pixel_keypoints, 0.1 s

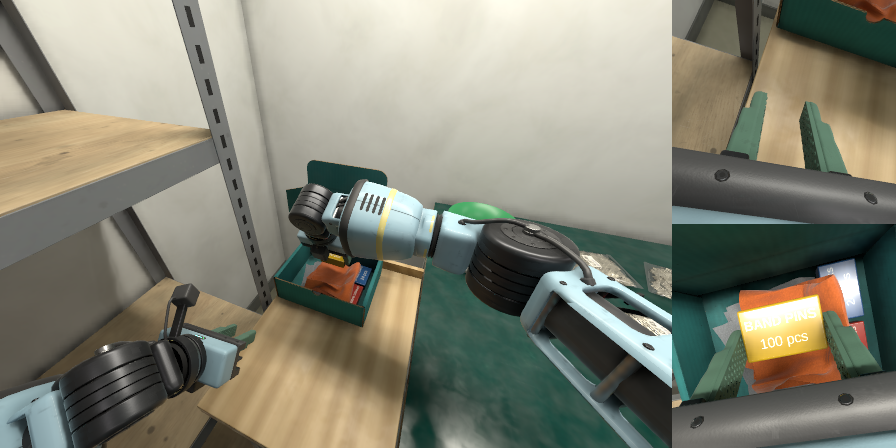R -5 80 616, 17 51 84, 92 22 -32, 64. L -176 201 445, 21 16 96, 96 17 -24, 30. Base. Head -8 36. Camera 525, 0 -81 -59

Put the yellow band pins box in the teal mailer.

R487520525483545519510557524 L351699500 B500500500
